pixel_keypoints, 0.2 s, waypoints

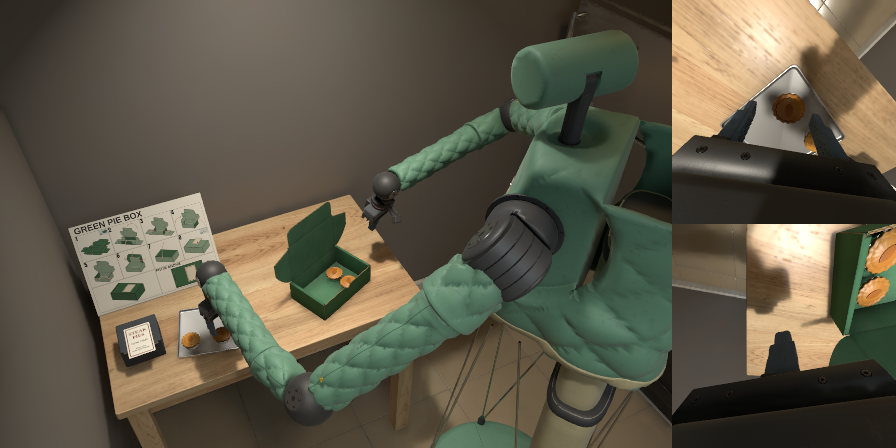R 124 8 2008, -17 61 77, -66 51 -55, 0. L -339 301 1779, 4 75 66, -66 52 -55, 74. Base. Camera 1466, -3 -75 -66

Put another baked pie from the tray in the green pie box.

R543468500538499502532505499 L378611504373665504396637504 B500500500
